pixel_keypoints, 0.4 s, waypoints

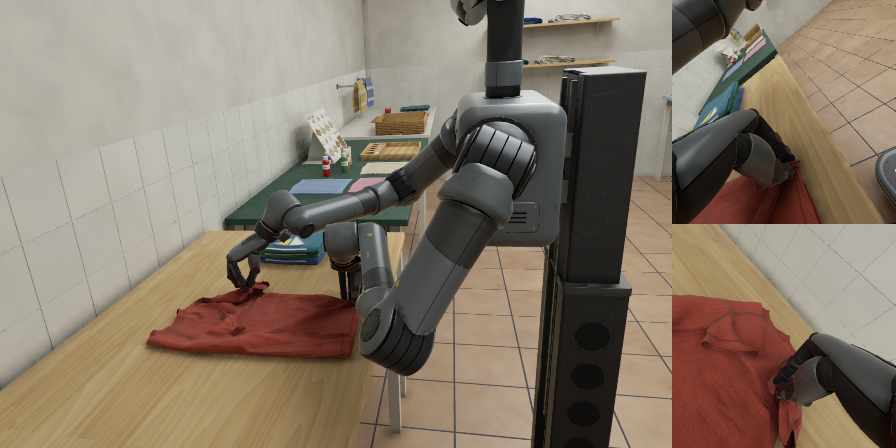R -226 154 1230, 0 95 32, -99 5 -14, 0, tips 14 38 124, 24 49 125, 6 53 125, -13 48 121. L 49 180 1207, 7 94 33, -8 34 -94, 0, tips 15 -33 124, 23 -47 124, 6 -50 124, -13 -50 121. Base. Camera 586, -7 -94 -33

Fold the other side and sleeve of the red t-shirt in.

R406524500t508540480i498478489m500488494r500500500 L516541499519612496519604502t506460481i498520489m500509495r500503500 B500500500
